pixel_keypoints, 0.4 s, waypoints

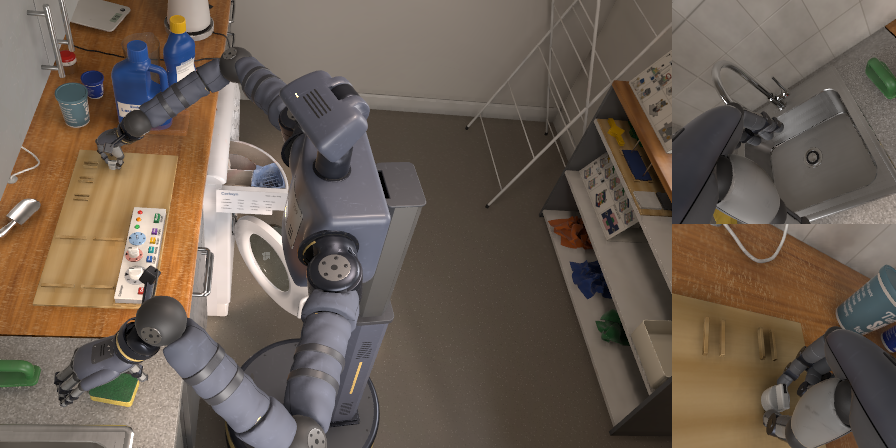R -658 -181 1897, -13 64 75, -88 -43 22, 13, tips 15 27 124, 15 66 125, 6 44 74, -10 40 66, -22 39 60. L -384 259 1074, -13 64 76, 98 -5 21, 96, tips 15 12 123, 21 -106 124, 4 -106 125, -13 -107 122, -28 -104 102. Base. Camera 1431, 13 -64 -76

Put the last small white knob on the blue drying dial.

R272359498280408499275404498t500509498i501490498m500500495r500500495l502500495 L259676500 B500500500
